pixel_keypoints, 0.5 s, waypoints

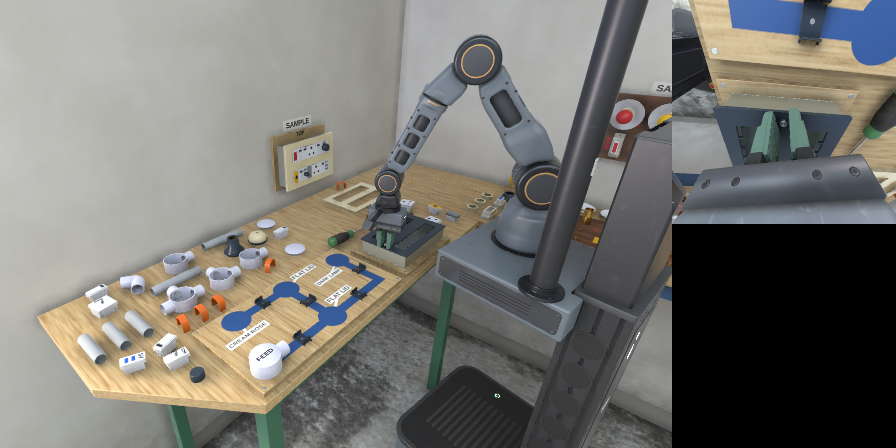R 140 49 1111, 0 89 46, -91 -19 37, 16. Base. Camera 626, 0 -89 -46

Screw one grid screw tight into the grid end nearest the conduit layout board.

R551467500551523509545525490 B500500500
